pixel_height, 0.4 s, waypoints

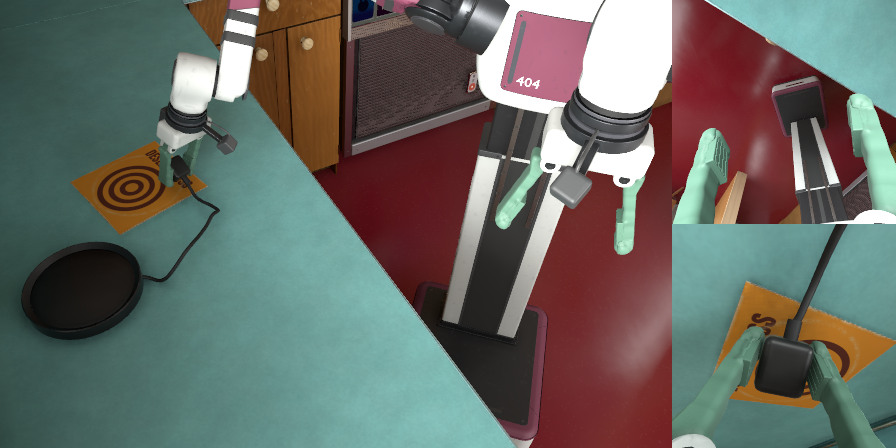R -283 750 854, -29 96 0, -56 -17 -81, 34. L 231 446 431, 0 100 0, -96 0 29, 100. Camera 795, 1 72 69, 100 -1 0

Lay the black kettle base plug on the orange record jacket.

R173174041489495471466 L562222350
